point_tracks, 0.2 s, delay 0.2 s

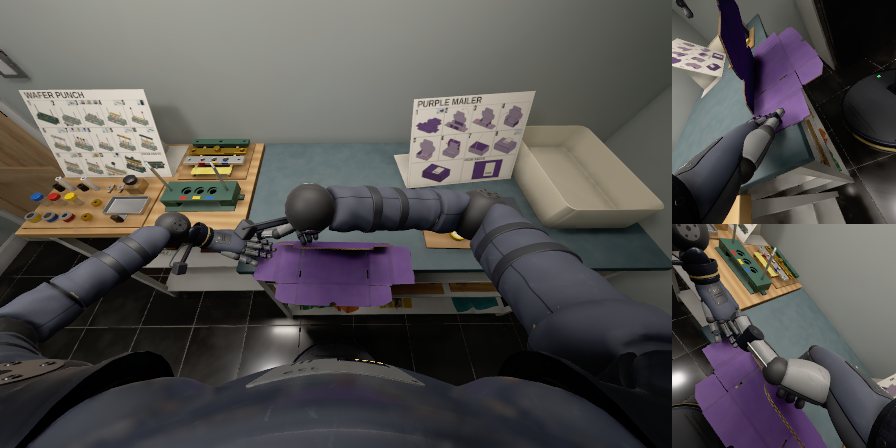R -72 40 545, 6 67 74, -31 -69 65, 0, tips 115 44 45, 20 38 109, 5 38 106, -9 36 102, -33 99 105. L -303 112 730, -7 54 84, -98 11 -15, 29, tips 56 -104 74, 26 -141 100, 4 -155 100, -17 -144 98, -40 -122 85. Base. Head 0 57. Camera 1549, 0 -55 -84
0: (294.9, 202.6, 0.456)
1: (305.4, 243.0, 0.539)
2: (303.5, 236.8, 0.552)
3: (0.115, 0.044, 0.045)
4: (0.020, 0.038, 0.109)
5: (0.005, 0.038, 0.106)
6: (-0.009, 0.036, 0.102)
7: (-0.033, 0.099, 0.105)
10: (227.2, 240.6, 0.629)
11: (231.4, 259.4, 0.726)
12: (247.6, 257.5, 0.734)
13: (0.056, -0.104, 0.074)
14: (0.026, -0.141, 0.100)
15: (0.004, -0.155, 0.100)
16: (-0.017, -0.144, 0.098)
17: (-0.040, -0.122, 0.085)
base: (0.000, 0.000, 0.000)
head: (-0.001, 0.996)

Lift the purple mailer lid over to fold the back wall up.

0: (293.0, 243.9, 0.472)
1: (305.0, 280.9, 0.545)
2: (303.0, 274.4, 0.560)
4: (0.019, 0.031, 0.105)
6: (-0.010, 0.036, 0.102)
10: (229.8, 242.4, 0.639)
11: (233.2, 261.1, 0.734)
12: (244.5, 260.0, 0.741)
13: (0.056, -0.104, 0.075)
14: (0.026, -0.143, 0.097)
15: (0.003, -0.133, 0.119)
17: (-0.040, -0.122, 0.086)
